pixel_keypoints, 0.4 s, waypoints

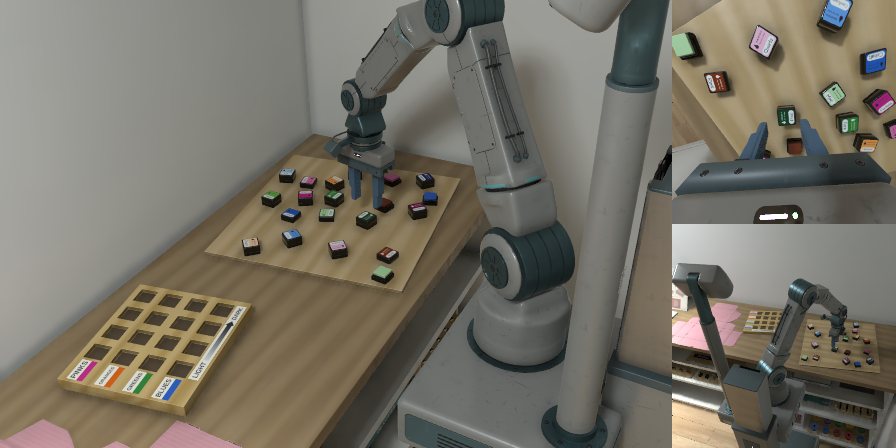R 63 -55 1565, 5 84 54, -75 -33 58, 46. Base. Camera 877, -5 -84 -54

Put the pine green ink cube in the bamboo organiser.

R527410520541494519517478519 B500500500
